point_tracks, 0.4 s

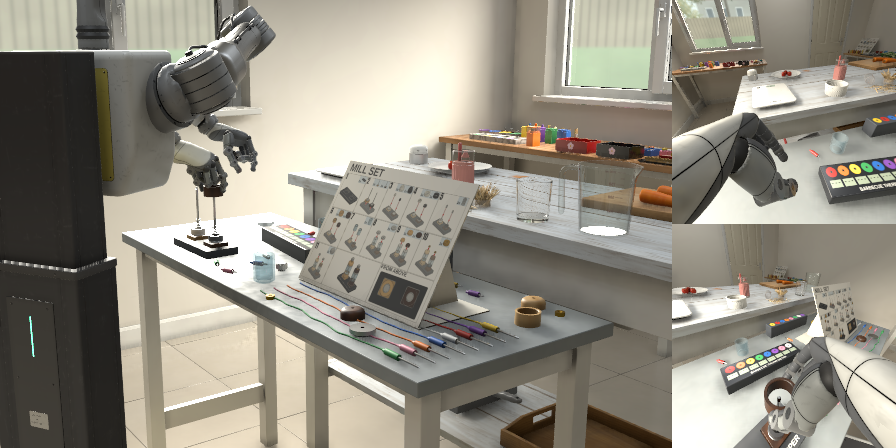R -315 -95 2083, 22 75 62, 90 9 -43, 28, tips 13 19 134, 16 79 135, 7 48 68, -11 47 60. L -256 -160 2294, 31 93 -20, -79 14 -60, 16, tips 15 -28 134, 16 -74 136, 6 -47 80, -11 -43 71. Base. Camera 529, 0 -98 -22
0: (196.8, 147.9, 2.009)
1: (204.3, 185.1, 2.093)
2: (219.9, 186.5, 2.073)
3: (0.013, 0.019, 0.134)
4: (0.016, 0.079, 0.135)
5: (0.007, 0.048, 0.068)
6: (-0.011, 0.047, 0.060)
10: (232.3, 127.8, 2.318)
11: (239.0, 166.9, 2.283)
12: (249.8, 165.7, 2.304)
13: (0.015, -0.028, 0.134)
14: (0.016, -0.074, 0.136)
15: (0.006, -0.047, 0.080)
16: (-0.011, -0.043, 0.071)
base: (0.000, 0.000, 0.000)

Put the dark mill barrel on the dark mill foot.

0: (197.8, 171.4, 2.021)
1: (207.7, 207.7, 2.103)
2: (218.2, 208.7, 2.089)
3: (0.018, 0.041, 0.130)
4: (0.018, 0.058, 0.130)
6: (-0.011, 0.046, 0.060)
10: (232.4, 127.9, 2.318)
11: (239.2, 166.9, 2.283)
12: (249.8, 165.8, 2.304)
14: (0.016, -0.073, 0.136)
